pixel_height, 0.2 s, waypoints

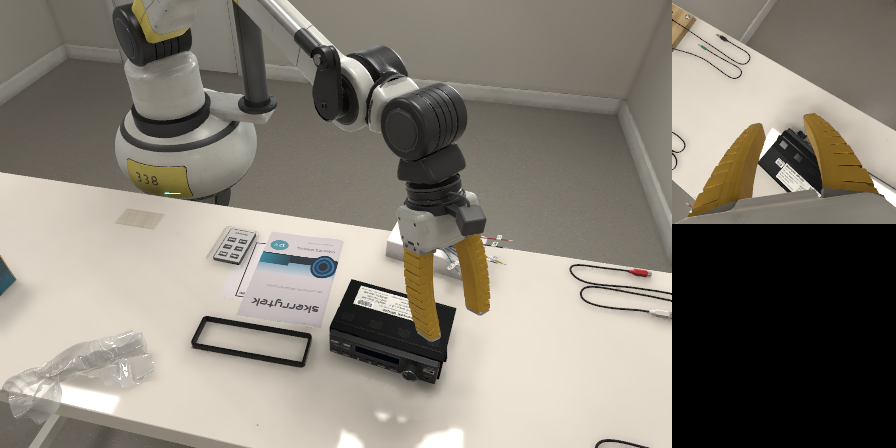R 150 531 394, 21 91 -35, -86 0 -50, 60. Camera 694, 0 68 74, 100 0 0

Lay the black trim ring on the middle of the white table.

done
